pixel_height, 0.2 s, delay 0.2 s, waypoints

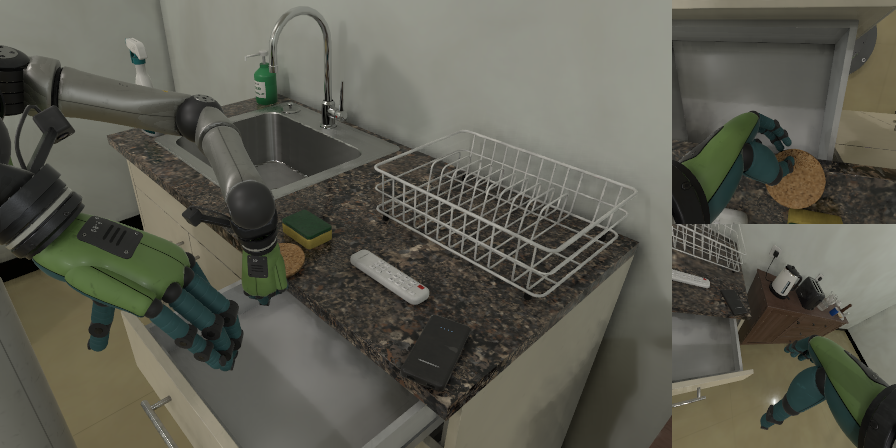R -155 329 330, 0 100 0, 100 0 1, 96, tips 15 -12 123, 21 106 124, 4 106 125, -13 107 122, -28 104 102. L -133 592 755, 10 63 77, 7 -78 62, 15, tips 16 -34 122, 23 -65 124, 6 -65 124, -10 -40 65, -21 -39 59. Camera 738, 0 53 84, 100 0 0

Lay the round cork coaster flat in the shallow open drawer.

R163337409 L268269147501502500512t499509503i501498502m500497502r500500500l500500500
